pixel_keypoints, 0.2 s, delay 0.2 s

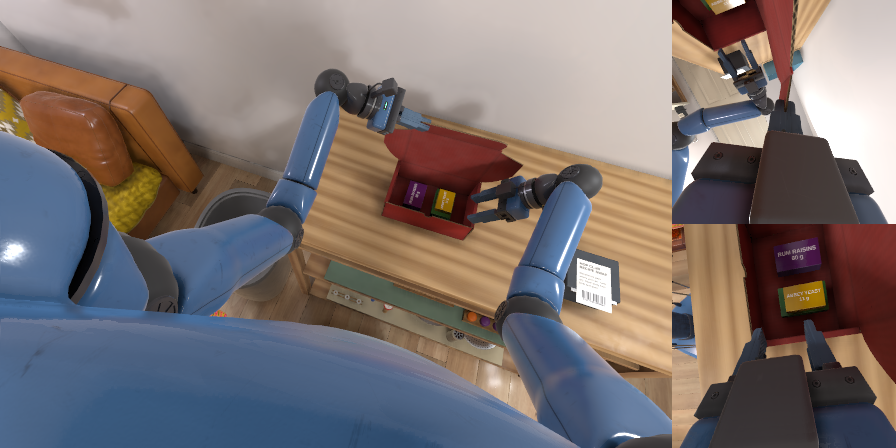R 364 -41 806, -56 19 81, 33 -84 43, 54. L 199 -228 711, 93 25 28, 28 -95 -10, 2. Base. Camera 792, 0 -46 -89

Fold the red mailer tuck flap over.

R684459507635496505639458509 L533359522583365506581374514 B500500500
